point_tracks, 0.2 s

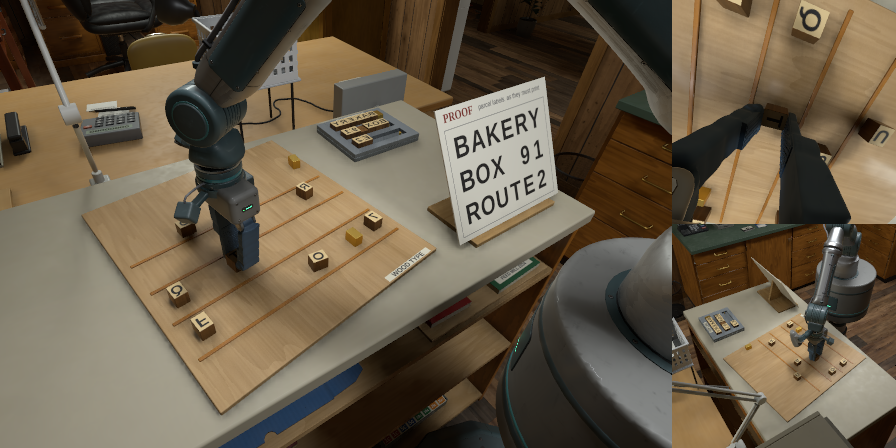R -167 44 669, -3 75 66, -71 -48 52, 26. Base. Camera 514, 3 -75 -66
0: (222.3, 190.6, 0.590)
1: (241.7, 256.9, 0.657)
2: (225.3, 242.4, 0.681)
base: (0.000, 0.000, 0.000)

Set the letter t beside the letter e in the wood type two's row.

0: (229.1, 170.4, 0.584)
1: (245.5, 237.8, 0.654)
2: (232.5, 226.6, 0.673)
